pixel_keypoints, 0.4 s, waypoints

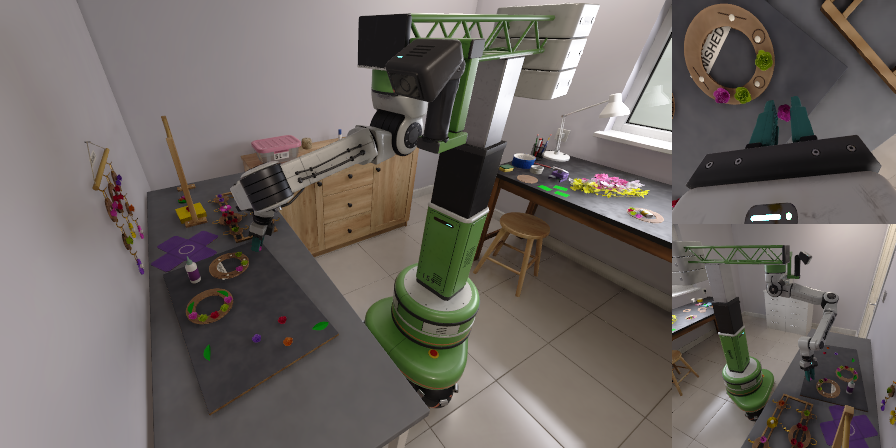R -292 80 1111, -29 77 57, 16 -54 82, 21. Base. Camera 727, -2 -84 -55

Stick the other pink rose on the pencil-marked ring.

R399487495393530493395523486 B500500500
